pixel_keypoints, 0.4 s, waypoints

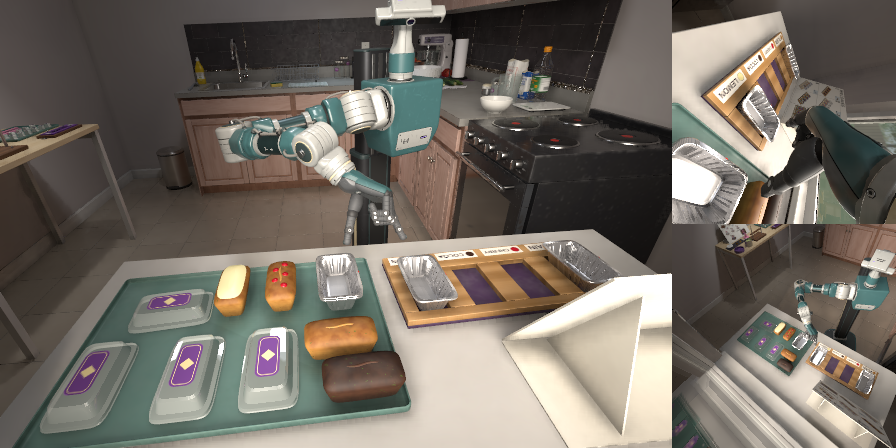R 82 25 700, 10 99 -5, 99 -10 6, 70, tips 15 -13 123, 15 101 125, 6 44 74, -10 40 66, -22 39 59. Base. Camera 516, -4 -87 -49

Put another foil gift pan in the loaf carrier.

R497447524480535524526529526t500500500i500503499m500500500r500500500l500499499 B500500500
